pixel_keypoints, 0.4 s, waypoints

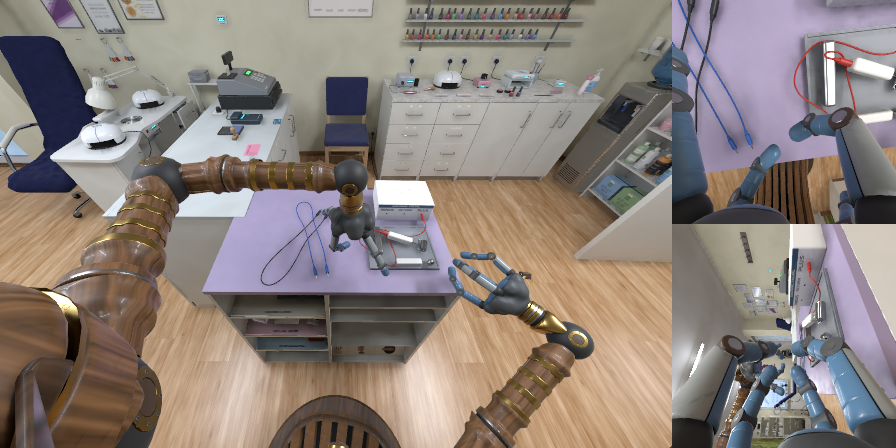R 372 120 709, -65 -56 51, -54 82 20, 35, tips 0 -27 178, 27 0 179, 0 27 179, -27 0 179. L 53 58 764, 7 58 81, 78 -54 31, 24, tips 0 23 163, 146 0 158, 0 -20 163, -146 0 157. Base. Camera 701, 0 -69 -72

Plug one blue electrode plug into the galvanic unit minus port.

R662600500629545498615571501i501501500m500500500r500500500 L503501506505539486495541493t500498499i501500500m500501500r500500500 B500500500
